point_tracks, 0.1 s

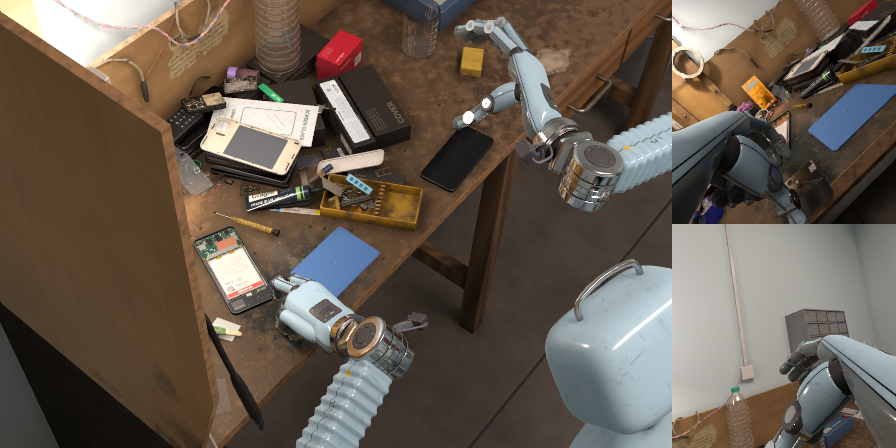R 181 -206 1441, -79 7 61, 8 -97 21, 108, tips 16 23 126, 25 155 127, 7 155 127, -11 156 122, -28 156 103. L -43 154 1592, -7 55 83, 64 66 -39, 74, tips 16 -44 128, 26 -134 128, 7 -134 128, -9 -63 72, -21 -61 63. Camera 2145, 0 -61 -79
0: (542.3, 61.1, 1.368)
1: (462.0, 119.2, 1.428)
2: (466.4, 33.0, 1.455)
3: (0.016, 0.023, 0.126)
4: (0.025, 0.155, 0.127)
5: (0.007, 0.155, 0.127)
6: (-0.011, 0.156, 0.122)
7: (-0.028, 0.156, 0.103)
10: (310.6, 283.7, 1.493)
11: (326.4, 344.2, 1.574)
12: (287.9, 301.9, 1.610)
13: (0.016, -0.044, 0.128)
14: (0.026, -0.134, 0.128)
15: (0.007, -0.134, 0.128)
16: (-0.009, -0.063, 0.072)
17: (-0.021, -0.061, 0.063)

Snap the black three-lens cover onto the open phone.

0: (542.3, 61.2, 1.368)
1: (462.0, 119.2, 1.428)
2: (466.4, 33.0, 1.455)
10: (311.4, 284.6, 1.495)
11: (327.1, 344.9, 1.576)
12: (288.7, 302.7, 1.612)
13: (0.016, -0.043, 0.128)
15: (0.007, -0.135, 0.128)
17: (-0.020, -0.061, 0.063)
